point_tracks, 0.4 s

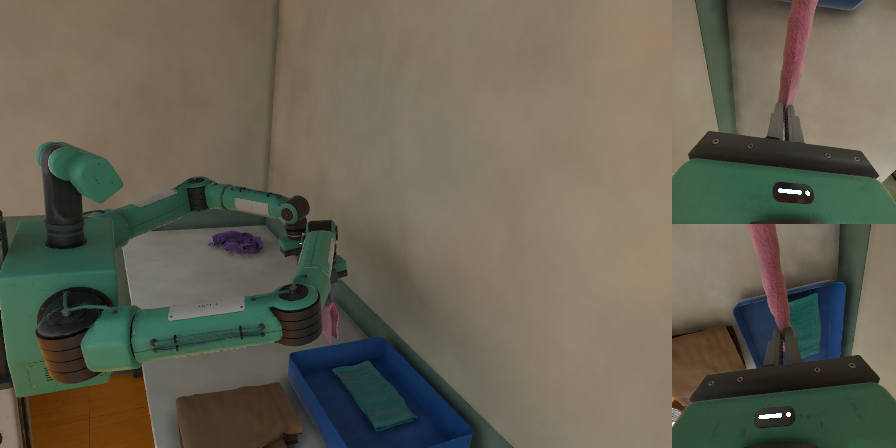R -21 215 1353, 8 91 41, 90 -24 36, 5. L -107 147 1523, 8 91 40, -91 23 -35, 4. Base. Camera 889, 11 -94 -32
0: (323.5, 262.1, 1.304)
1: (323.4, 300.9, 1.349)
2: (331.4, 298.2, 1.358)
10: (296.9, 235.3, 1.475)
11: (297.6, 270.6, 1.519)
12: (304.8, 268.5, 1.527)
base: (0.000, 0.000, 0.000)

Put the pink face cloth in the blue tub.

0: (338.8, 268.3, 1.274)
1: (341.4, 306.9, 1.322)
2: (347.8, 304.3, 1.328)
10: (309.7, 240.2, 1.445)
11: (312.8, 275.4, 1.492)
12: (318.7, 273.4, 1.498)
